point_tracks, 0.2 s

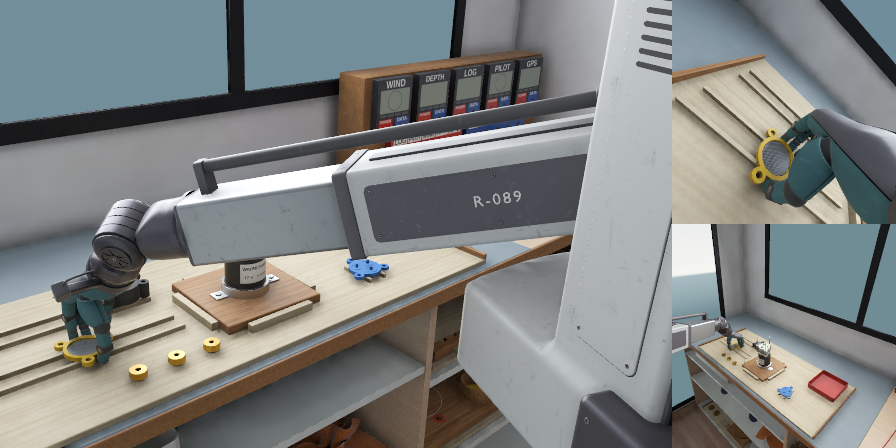R -351 171 993, -3 92 39, -72 -29 63, 54, tips 15 12 123, 21 83 123, 4 78 123, -12 73 120, -28 75 108. Base. Camera 572, 3 -92 -38
0: (79.1, 267.0, 0.947)
1: (101.8, 353.0, 0.970)
2: (76.3, 332.6, 1.016)
3: (0.015, 0.012, 0.123)
4: (0.021, 0.083, 0.123)
5: (0.004, 0.078, 0.123)
6: (-0.012, 0.073, 0.120)
7: (-0.028, 0.075, 0.108)
base: (0.000, 0.000, 0.000)

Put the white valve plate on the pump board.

0: (78.9, 266.1, 0.946)
1: (101.7, 352.2, 0.969)
2: (76.0, 331.7, 1.016)
3: (0.015, 0.012, 0.122)
4: (0.021, 0.084, 0.123)
5: (0.004, 0.079, 0.123)
6: (-0.012, 0.075, 0.120)
7: (-0.028, 0.077, 0.108)
